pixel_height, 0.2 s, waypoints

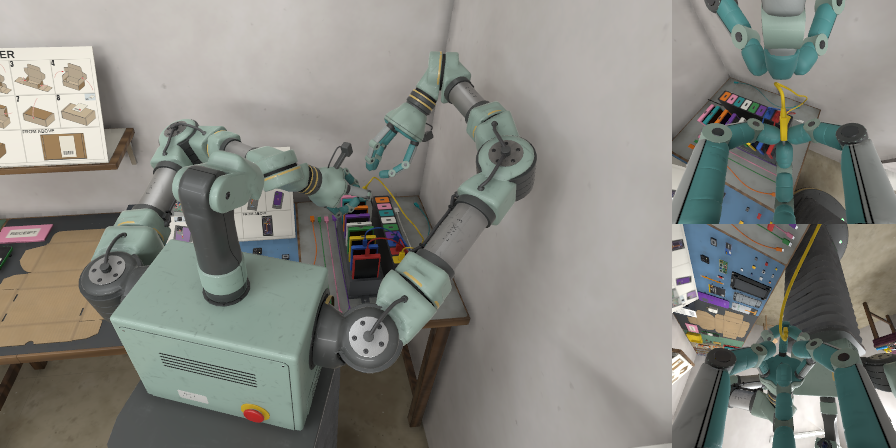R 99 536 811, -53 78 -32, 16 -28 -95, 22, tips 0 -19 146, 17 10 146, -17 10 146. L 67 604 789, 71 57 41, 68 -41 -60, 7, tips 0 12 132, 10 -6 132, -10 -5 132. Base. Camera 1002, 1 66 75, 100 -2 0

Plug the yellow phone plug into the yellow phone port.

R373170458500500501495t500499501i501500501m499500501 L360196398500500500498t500500499i498501499m500501500 B500500500
